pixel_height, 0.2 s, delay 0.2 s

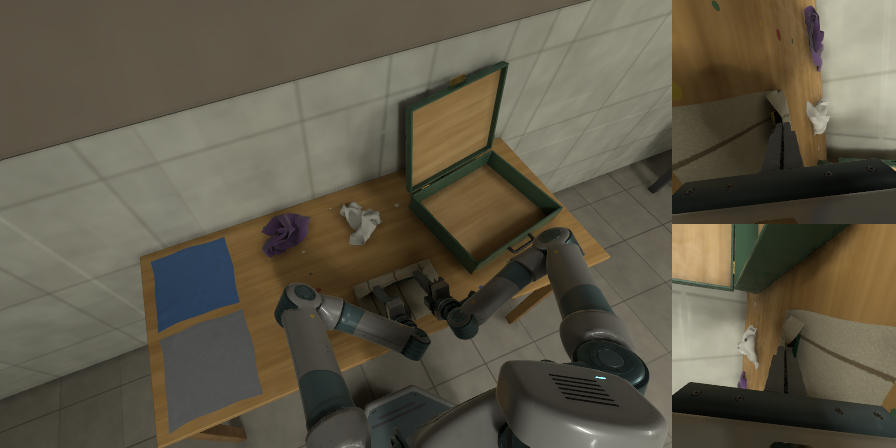R 236 1133 511, -31 51 80, 18 86 -47, 2. L 95 1133 457, -31 51 81, -18 -86 47, 2. Base. Camera 1168, -3 84 54, 100 4 0

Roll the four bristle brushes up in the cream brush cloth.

R416274034501500500515 L376290034500500500510 B500500500
